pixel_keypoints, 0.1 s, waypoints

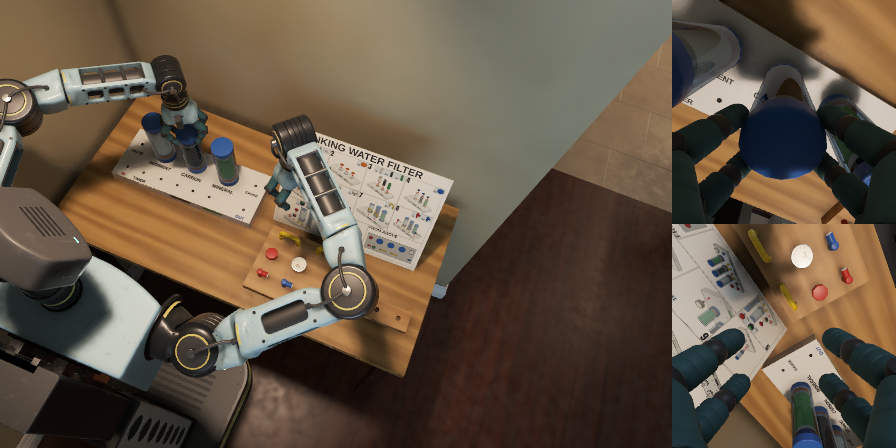R -93 -71 1139, -7 41 91, -80 53 -30, 51, tips 19 -34 131, 19 33 131, -19 34 131, -19 -33 131. L -383 -231 1313, -7 41 91, 99 -11 13, 44, tips 19 29 131, 19 -31 131, -19 -28 131, -19 26 131. Base. Camera 1322, 8 -41 -91

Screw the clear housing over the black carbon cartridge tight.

R458410500472437501444464499t500500500i500501500m500498500r500501500 L341320501357372494344355509t500492498i500512497m500513497r500487496 B500500500
